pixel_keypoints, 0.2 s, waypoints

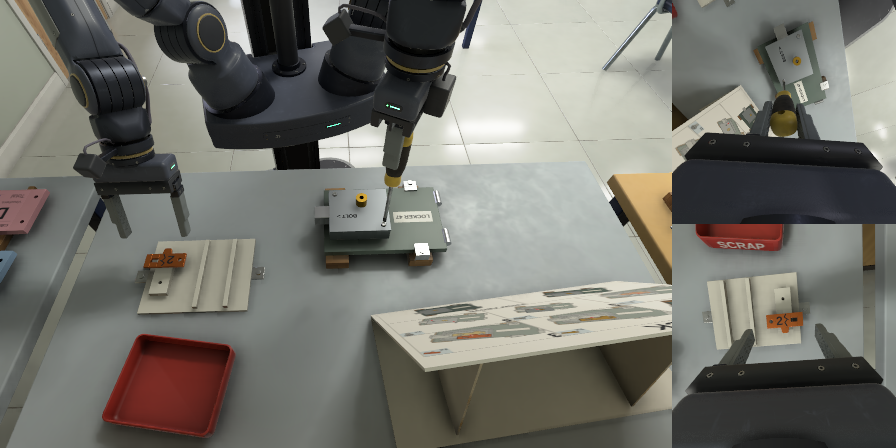R -298 8 614, 3 86 51, -100 3 0, 88. L 81 -100 494, -1 56 83, 43 -74 51, 33. Base. Camera 582, -2 -58 -82

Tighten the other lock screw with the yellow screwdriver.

R297402500 L577260504558369499564403503 B500500500
